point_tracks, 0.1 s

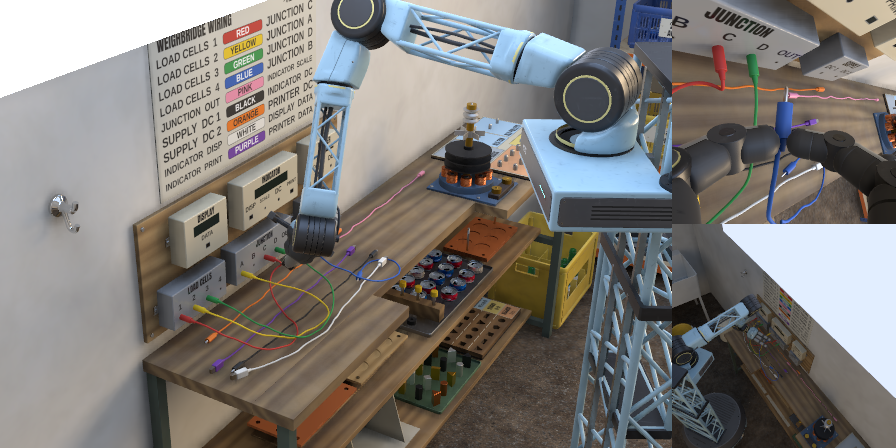R -77 39 2298, -12 6 99, 56 -82 11, 4, tips 0 -16 159, 30 94 176, 0 12 161, -30 94 177. Base. Camera 2041, 1 -89 -45
0: (306.6, 237.7, 2.179)
1: (299.3, 244.1, 2.297)
2: (305.1, 235.5, 2.300)
3: (0.000, -0.016, 0.159)
4: (0.030, 0.094, 0.176)
5: (0.000, 0.012, 0.161)
6: (-0.030, 0.094, 0.177)
base: (0.000, 0.000, 0.000)

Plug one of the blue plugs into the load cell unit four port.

0: (291.7, 254.8, 2.148)
1: (285.8, 259.2, 2.266)
2: (290.2, 251.8, 2.268)
3: (0.000, -0.007, 0.154)
4: (0.030, 0.094, 0.177)
5: (0.000, 0.000, 0.154)
